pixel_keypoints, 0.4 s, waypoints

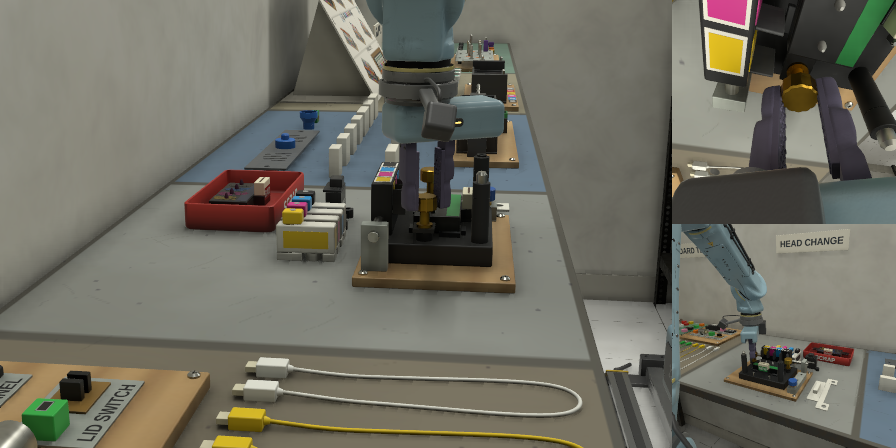R 73 -26 895, 0 96 27, 95 -9 31, 20. Base. Camera 1141, -1 -96 -27

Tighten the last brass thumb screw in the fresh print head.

R579259507560452518592456495 B500500500
